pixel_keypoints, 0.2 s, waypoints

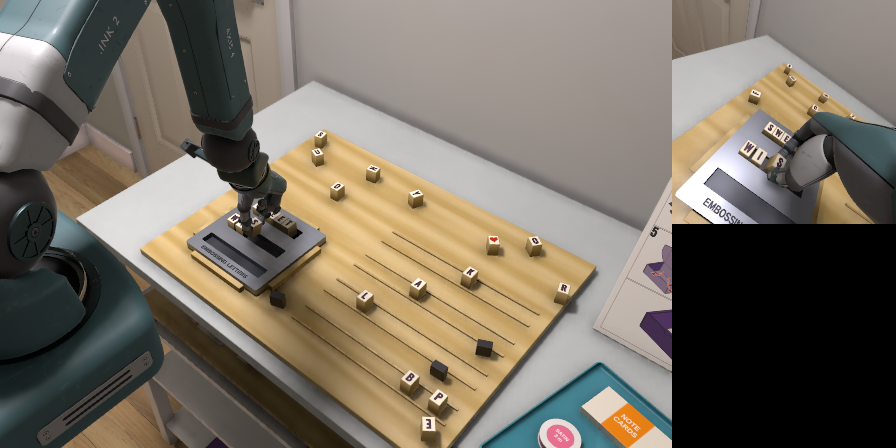R -138 -4 1132, -26 74 62, 64 -35 69, 8, tips 15 31 125, 15 64 126, 6 44 69. Base. Camera 1627, -1 -74 -68

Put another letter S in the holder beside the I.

R432414507413500509421493504t500505499i501495499m500500500
